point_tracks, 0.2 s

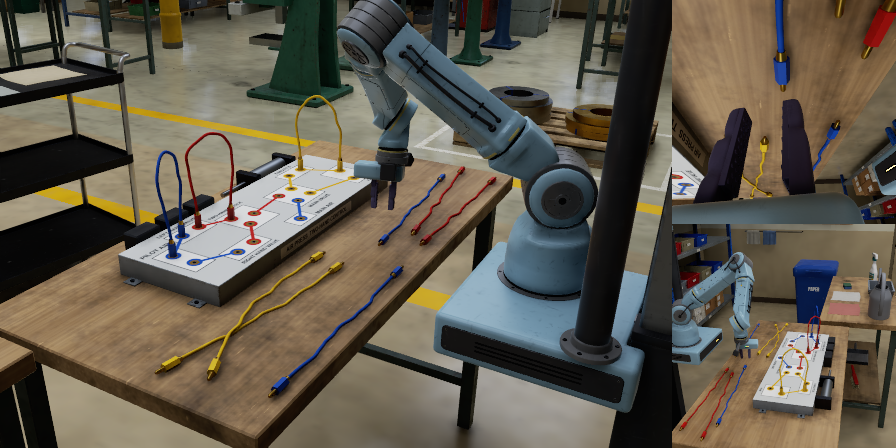R 114 -44 1542, -5 96 26, 97 11 -23, 26. Base. Camera 685, 1 -91 -42
0: (391.5, 147.6, 1.510)
1: (377.2, 201.5, 1.547)
2: (397.9, 203.7, 1.536)
base: (0.000, 0.000, 0.000)

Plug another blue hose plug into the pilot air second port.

0: (398.0, 151.8, 1.520)
1: (381.5, 205.2, 1.552)
2: (401.5, 208.6, 1.536)
